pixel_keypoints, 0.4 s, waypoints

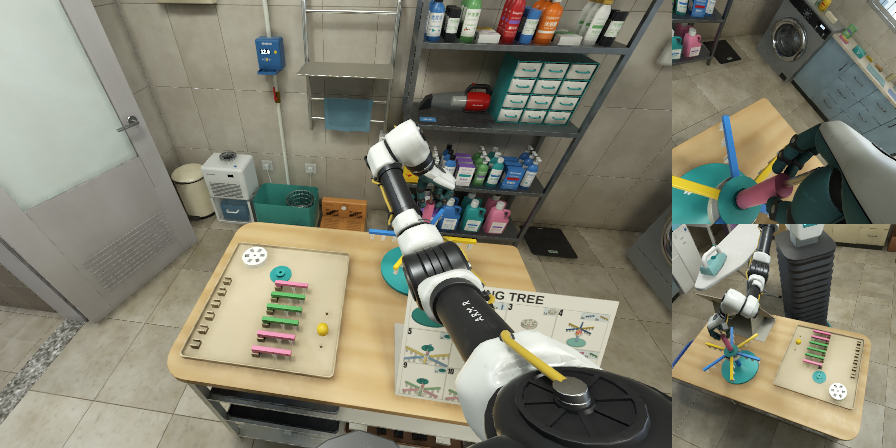R 255 -58 801, 0 74 67, 99 -12 13, 23, tips 13 27 124, 23 64 125, 6 65 125, -10 43 56, -22 42 51. Base. Head -30 42. Camera 790, 0 -74 -67

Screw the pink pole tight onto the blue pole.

R604409500590475483596460516t500499500i500501500m500501500r500500503l500499503
